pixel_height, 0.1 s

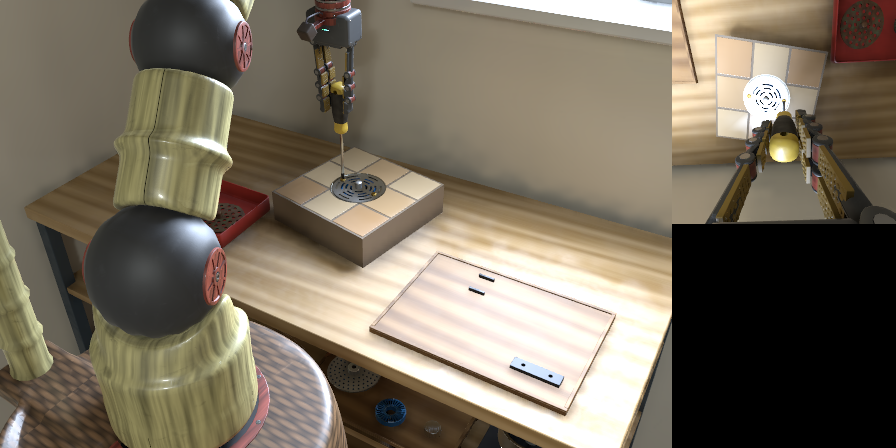R -17 595 1262, 2 100 2, -84 0 55, 31. Base. Camera 849, -2 57 82, 100 3 0

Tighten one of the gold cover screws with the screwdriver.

R336100251500549499491 B500500500
